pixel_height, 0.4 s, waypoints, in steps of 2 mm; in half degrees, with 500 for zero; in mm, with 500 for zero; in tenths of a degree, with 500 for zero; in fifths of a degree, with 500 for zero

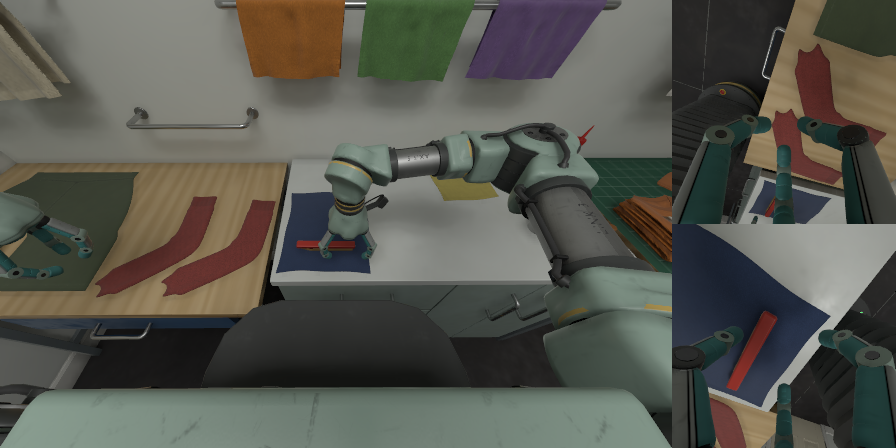R 28 482 309, 0 100 0, -1 0 -100, 92, tips 0 -59 147, 45 26 147, -44 26 147. L -506 369 211, 1 100 0, -78 1 62, 35, tips 0 26 147, 22 -13 147, -22 -13 147. Base. Head 0 52. Camera 970, 0 79 62, 100 0 0

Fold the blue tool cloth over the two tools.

R348246243500499500467t500513500i483491500m517490500 L098250298501515500501t500500500i500500500m500500500 B500500500
